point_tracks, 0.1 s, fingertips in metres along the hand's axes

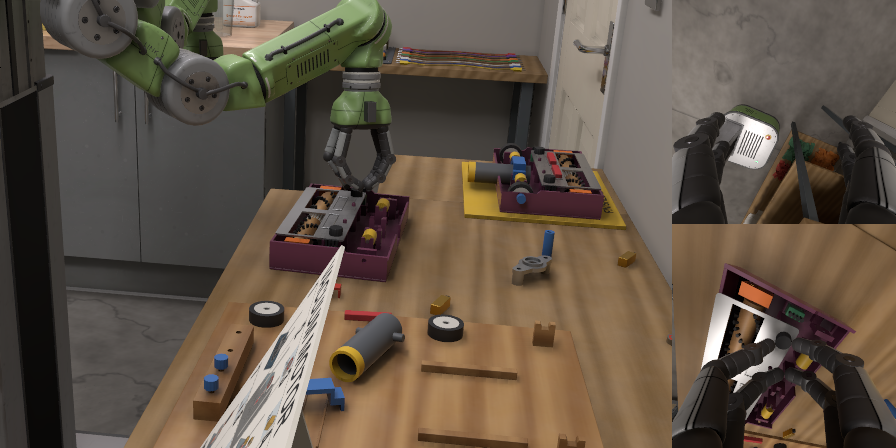R 40 -67 1479, 0 98 22, 95 -6 29, 18, tips 18 -17 145, 18 17 146, -18 8 143, -18 -8 143. L -286 -260 1928, -4 94 35, 95 -7 29, 126, tips 18 74 147, 18 -74 147, -18 -74 147, -18 74 147. Base. Camera 524, 4 -94 -35
0: (360.2, 107.3, 1.452)
1: (348.3, 182.3, 1.473)
2: (370.5, 181.1, 1.484)
3 thumb: (0.018, -0.017, 0.145)
4 index: (0.018, 0.017, 0.146)
5 middle: (-0.018, 0.008, 0.143)
6 ring: (-0.018, -0.008, 0.143)
10: (199.0, 42.6, 1.886)
11: (233.8, 98.8, 1.949)
12: (164.6, 100.6, 1.907)
13 thumb: (0.018, 0.074, 0.147)
14 index: (0.018, -0.074, 0.147)
15 middle: (-0.018, -0.074, 0.147)
16 ring: (-0.018, 0.074, 0.147)
base: (0.000, 0.000, 0.000)

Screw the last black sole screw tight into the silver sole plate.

0: (360.6, 107.5, 1.453)
1: (355.1, 183.6, 1.470)
2: (372.5, 179.1, 1.497)
3 thumb: (0.018, -0.018, 0.145)
4 index: (0.018, 0.018, 0.147)
5 middle: (-0.018, 0.017, 0.146)
6 ring: (-0.018, -0.017, 0.146)
10: (199.2, 42.9, 1.886)
11: (234.0, 99.1, 1.949)
12: (164.8, 101.0, 1.907)
